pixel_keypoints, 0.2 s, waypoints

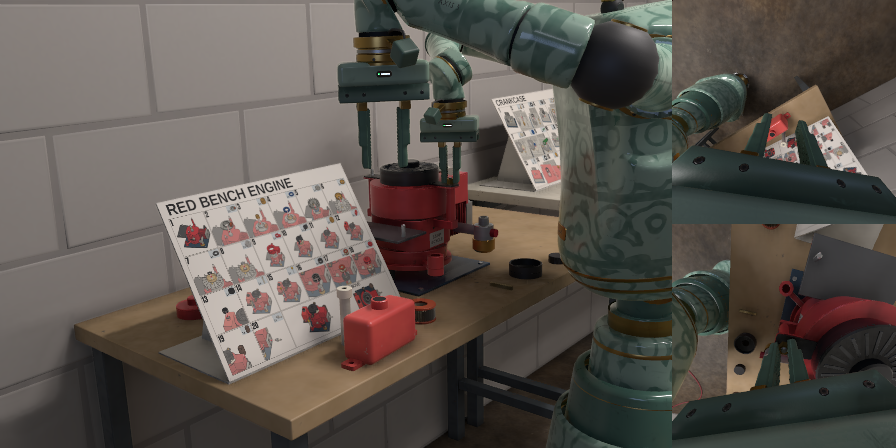R 231 -95 1523, 5 97 24, -95 -2 30, 12. L 62 -85 966, 4 97 25, -100 5 -2, 34. Base. Camera 1263, -5 -97 -24

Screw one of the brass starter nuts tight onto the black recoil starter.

R612339500616429499609428501 L545257500 B500500500
